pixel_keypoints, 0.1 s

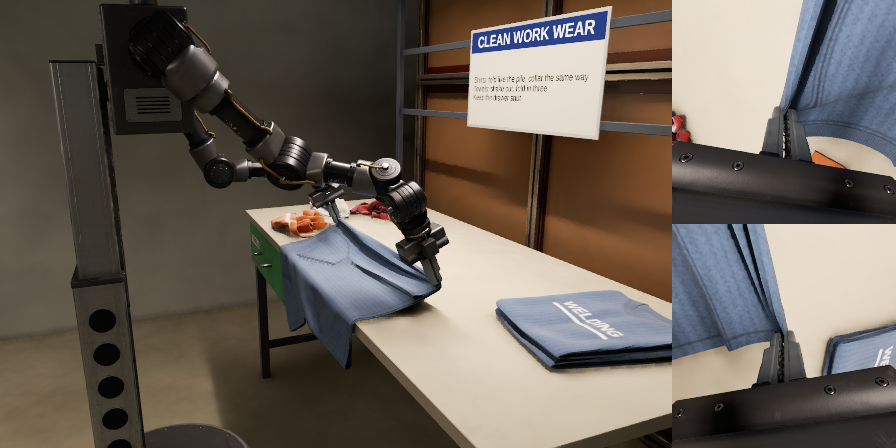R 235 128 1274, 38 85 36, 86 -47 22, 3. L 3 -18 1866, 38 85 36, -86 47 -22, 4. Base. Camera 1340, -1 -97 -24

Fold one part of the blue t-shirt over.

R581515500594581500600576499 L487445501498491502502488500 B561500500
